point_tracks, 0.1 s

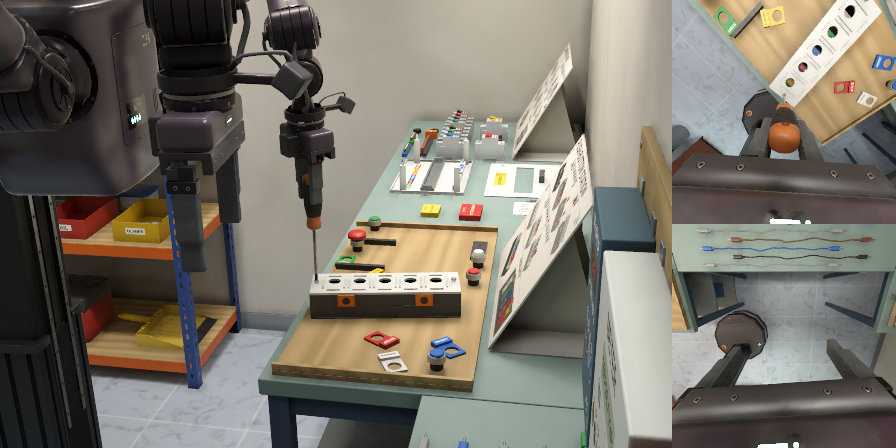R -114 8 796, 4 93 36, -14 36 -92, 110. L -45 -52 1496, 5 93 36, 52 28 -81, 31. Base. Camera 711, -4 -93 -35
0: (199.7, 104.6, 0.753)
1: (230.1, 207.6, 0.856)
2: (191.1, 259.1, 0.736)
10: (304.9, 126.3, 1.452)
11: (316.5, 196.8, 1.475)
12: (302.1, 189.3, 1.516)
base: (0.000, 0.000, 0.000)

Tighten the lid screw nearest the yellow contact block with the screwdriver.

0: (199.9, 104.4, 0.753)
1: (230.2, 207.4, 0.856)
2: (191.2, 258.8, 0.736)
10: (303.6, 128.3, 1.457)
11: (308.1, 198.7, 1.481)
12: (308.0, 191.0, 1.520)
